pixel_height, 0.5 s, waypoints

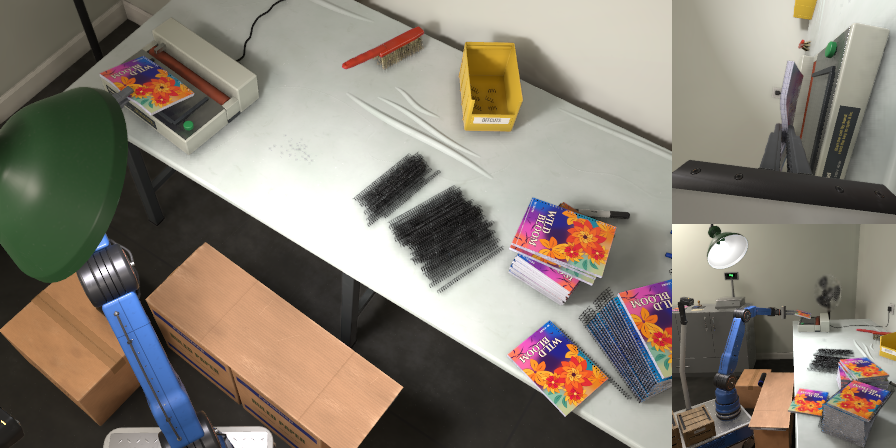R -585 1601 1439, 65 3 76, -3 100 -2, 9. Camera 1759, 1 85 53, 100 -1 0

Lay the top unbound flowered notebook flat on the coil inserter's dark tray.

R134101116499499501491
